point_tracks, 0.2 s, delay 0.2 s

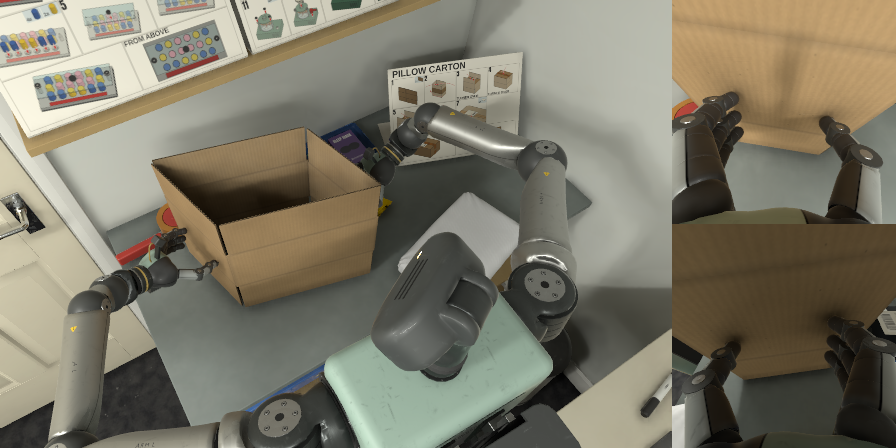R 31 -58 1329, -69 73 5, -64 -64 42, 102, tips 0 -61 145, 23 57 147, 0 58 147, -23 58 147. L -332 68 1245, 56 -32 76, 77 52 -35, 92, tips 0 52 146, 23 -58 147, 0 -58 147, -23 -58 147. Camera 1258, 1 -56 -83
0: (380.1, 165.4, 1.323)
1: (363.4, 215.2, 1.303)
2: (332.0, 185.4, 1.355)
3: (0.000, -0.061, 0.145)
4: (0.023, 0.057, 0.147)
5: (0.000, 0.058, 0.147)
6: (-0.023, 0.058, 0.147)
10: (153.6, 271.4, 1.154)
11: (211.6, 264.8, 1.226)
12: (179.6, 239.2, 1.265)
13: (0.000, 0.052, 0.146)
14: (0.023, -0.058, 0.147)
15: (0.000, -0.058, 0.147)
16: (-0.023, -0.058, 0.147)

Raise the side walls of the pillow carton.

0: (379.1, 163.0, 1.327)
1: (356.1, 210.2, 1.312)
2: (330.6, 177.9, 1.369)
3: (0.000, -0.060, 0.145)
4: (0.023, 0.057, 0.146)
6: (-0.023, 0.057, 0.147)
10: (153.0, 275.7, 1.147)
11: (213.5, 275.5, 1.210)
12: (184.5, 243.6, 1.258)
13: (0.000, 0.058, 0.146)
14: (0.023, -0.057, 0.147)
16: (-0.023, -0.059, 0.147)
